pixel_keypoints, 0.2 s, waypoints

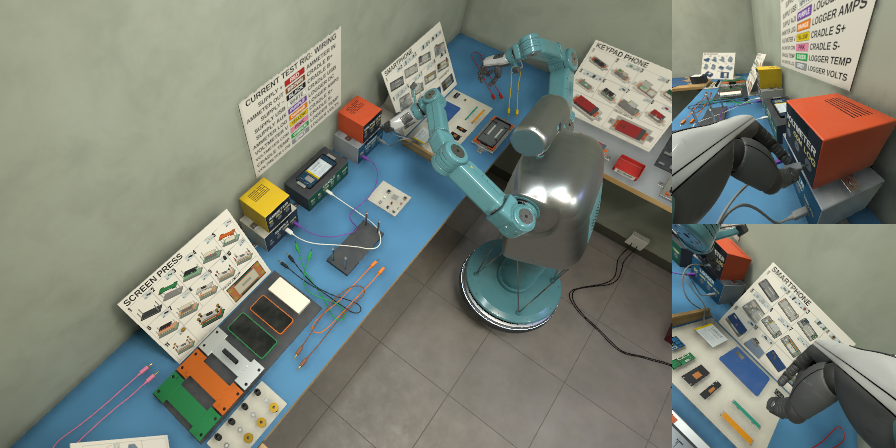R 600 -569 1832, -1 56 83, -83 -47 31, 11, tips 15 28 124, 15 65 125, 6 44 75. L 191 -384 1806, -49 6 87, 63 -66 41, 1, tips 16 -35 124, 16 -57 125, 6 -45 63. Base. Camera 1474, -1 -53 -85

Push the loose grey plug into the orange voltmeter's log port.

R657248500653290499644283501t500500500i500501499m500500499 L566341501548352500547354503t503485495i503515494m500500500 B500501500
